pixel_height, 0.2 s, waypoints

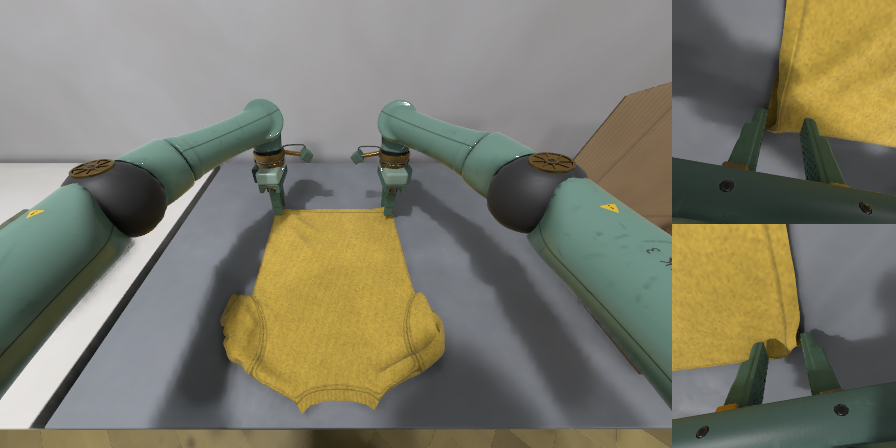R 135 392 456, 2 99 -13, -1 13 99, 33. L -150 390 456, 1 99 -11, 1 -11 -99, 33. Base. Head 0 45. Camera 422, 0 71 71, 100 0 0

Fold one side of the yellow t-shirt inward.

R389198061509500500504 L275197063505500500507 B500500500 E504499
